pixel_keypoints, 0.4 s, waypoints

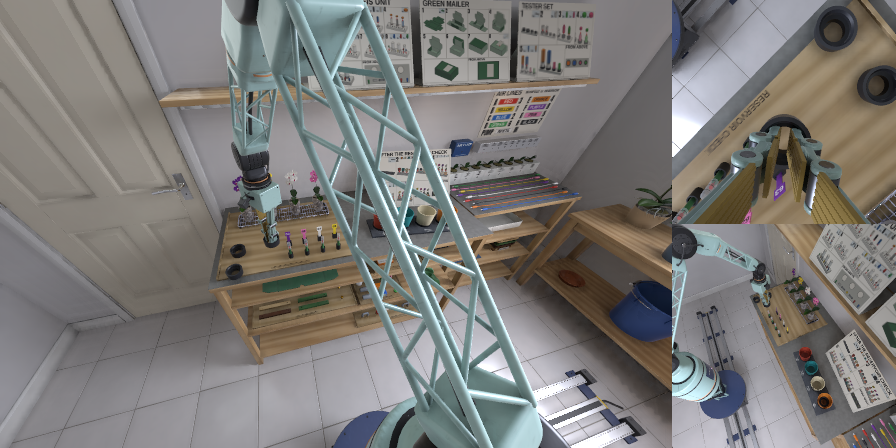R -258 48 887, -1 76 65, -79 -41 46, 14. Camera 744, 0 -76 -65

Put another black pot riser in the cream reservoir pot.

R452461523460502518453495524
